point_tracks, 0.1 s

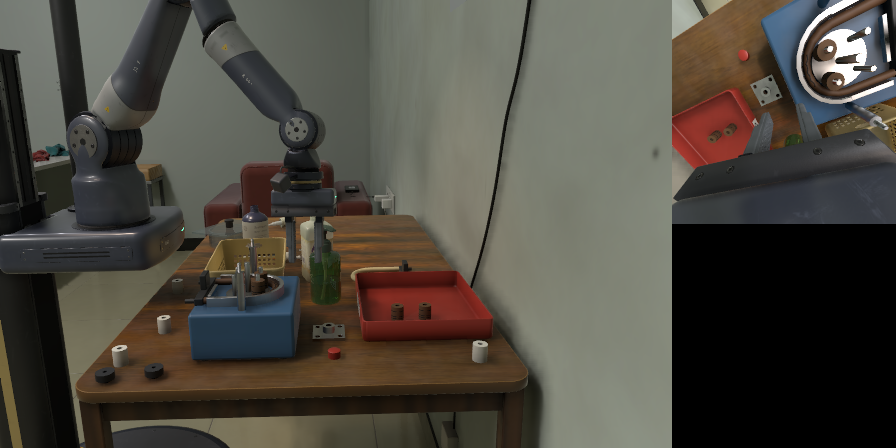R -55 57 959, 1 99 12, -99 0 11, 36. Base. Camera 414, -2 -97 -23
0: (303.0, 188.3, 0.944)
1: (319.6, 254.8, 0.956)
2: (289.2, 254.5, 0.962)
base: (0.000, 0.000, 0.000)

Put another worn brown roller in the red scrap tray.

0: (279.8, 184.8, 0.937)
1: (290.1, 253.7, 0.936)
2: (264.6, 249.9, 0.963)
